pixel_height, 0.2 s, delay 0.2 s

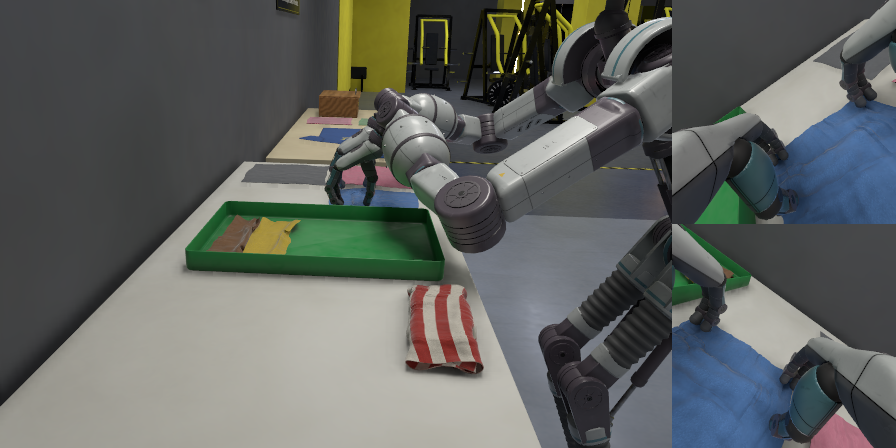R 65 429 1693, 5 100 0, -100 5 1, 52, tips 22 22 153, 30 94 154, 6 95 154. L 58 428 1493, 5 100 0, 100 -5 -8, 51, tips 21 -23 153, 30 -94 155, 6 -95 154. Base. Camera 465, 1 32 95, 100 -2 0

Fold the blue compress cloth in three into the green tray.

R354181035500500500501t501499500i500500500m500501500 L353199035500500500501t500501500i500499499m500499499 B500500500
